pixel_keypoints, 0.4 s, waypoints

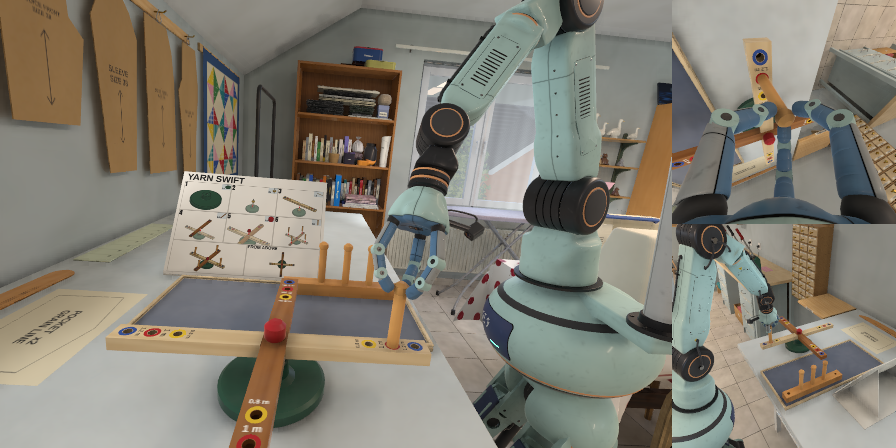R 97 91 472, -29 94 -20, -37 -30 -88, 22, tips 0 -18 146, 17 10 147, -17 10 147. Base. Camera 1212, 8 -97 -22

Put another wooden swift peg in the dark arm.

R584478500568595521560586477t500487501i510506500m490505500 B500500500
